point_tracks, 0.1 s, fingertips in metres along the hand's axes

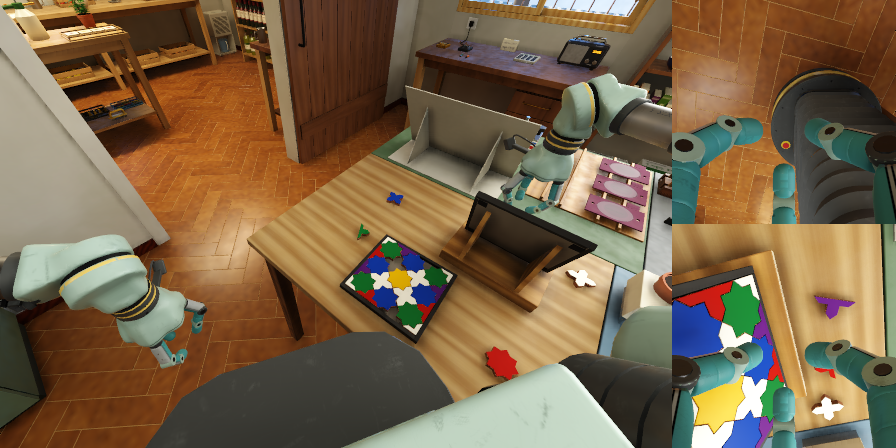R 450 -54 641, 0 68 74, 100 -4 4, 37, tips 0 -27 146, 23 13 147, -23 13 147. L -295 218 501, 0 68 74, 68 -54 49, 37, tips 0 26 147, 23 -13 147, -23 -13 147. Base. Head -17 47. Camera 602, 0 -68 -74
0: (548.7, 158.9, 0.552)
1: (507.7, 201.2, 0.640)
2: (530.2, 200.4, 0.642)
3 thumb: (0.000, -0.027, 0.146)
4 index: (0.023, 0.013, 0.147)
5 middle: (-0.023, 0.013, 0.147)
10: (148.0, 310.2, 0.412)
11: (195.0, 326.4, 0.515)
12: (165.9, 348.8, 0.486)
13 thumb: (0.000, 0.026, 0.147)
14 index: (0.023, -0.013, 0.147)
15 middle: (-0.023, -0.013, 0.147)
base: (0.000, 0.000, 0.000)
head: (-0.301, 0.823)

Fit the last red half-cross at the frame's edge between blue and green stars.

0: (566.1, 185.6, 0.582)
1: (524.1, 221.7, 0.671)
2: (546.8, 222.7, 0.669)
10: (147.7, 310.3, 0.412)
11: (194.7, 326.5, 0.515)
12: (165.8, 348.8, 0.487)
14 index: (0.024, -0.014, 0.147)
